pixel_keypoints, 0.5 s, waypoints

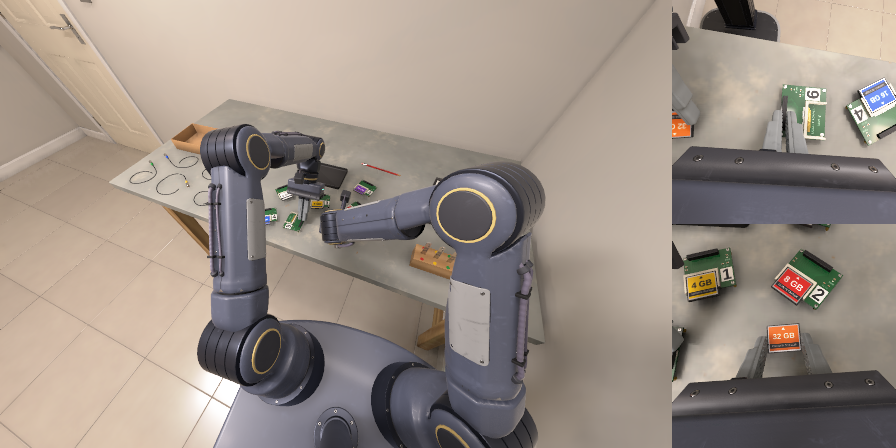R 21 13 741, 10 3 99, 99 13 -10, 42. L -112 -26 759, -16 91 37, -95 -24 18, 5. Camera 621, 0 -59 -80

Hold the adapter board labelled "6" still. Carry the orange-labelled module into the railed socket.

R499497461494496467511500468 L463430503463483497467483503
